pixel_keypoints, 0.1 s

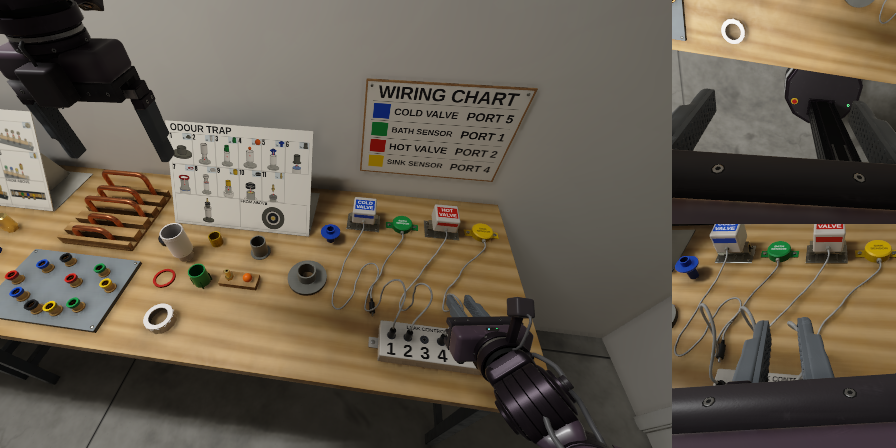R 226 143 561, -3 -32 95, 100 -1 3, 21. L -277 -97 395, 0 67 74, 100 5 -4, 110. Base. Camera 716, 0 -67 -74

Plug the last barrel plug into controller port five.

R652657517608601518630601518 L220232497 B500500500
